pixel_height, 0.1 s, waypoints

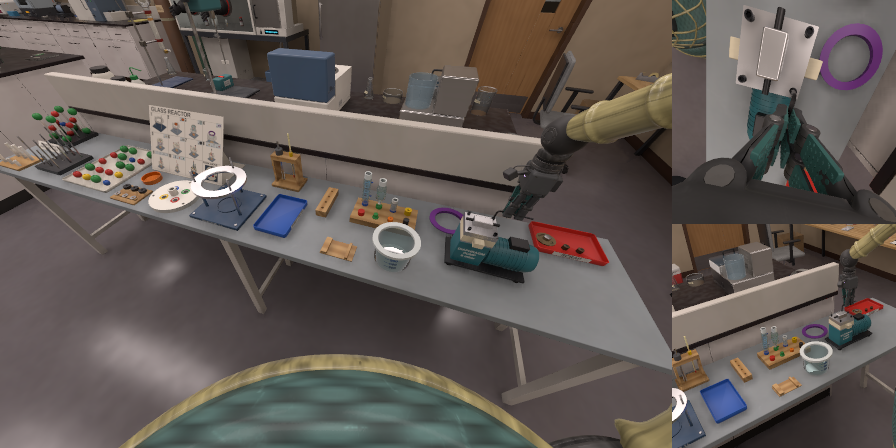R 523 486 520, 0 100 -4, 38 4 92, 4. Base. Head 0 46. Camera 692, 0 72 70, 100 0 0

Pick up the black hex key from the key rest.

R509217205498603500496 B500500500 E502499
